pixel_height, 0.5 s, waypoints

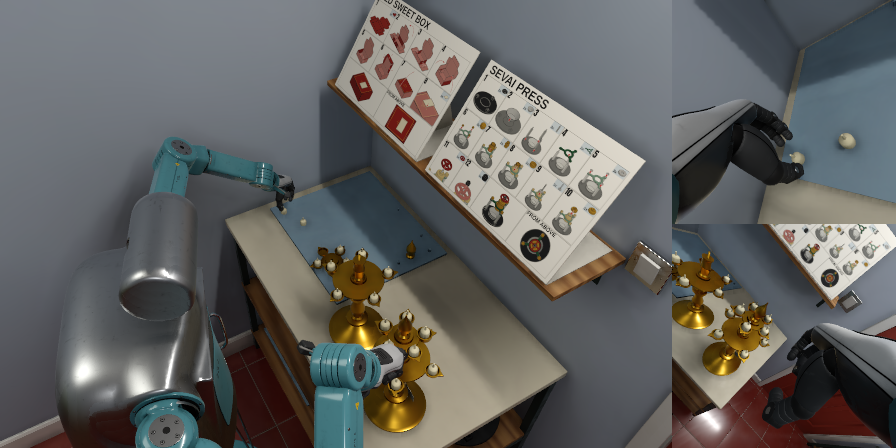R 71 929 515, 0 100 0, 77 0 64, 31, tips 16 15 107, 16 78 107, 6 43 74. L -179 1273 1373, 0 100 0, -35 0 -94, 37, tips 15 -21 125, 24 -73 126, 6 -73 126. Base. Camera 1347, 0 71 71, 100 1 0

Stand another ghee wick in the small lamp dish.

R378384418500500500499t500500500i500500500m500500500 L281198073500493500500t500501500i500500500m500500500 B500500500
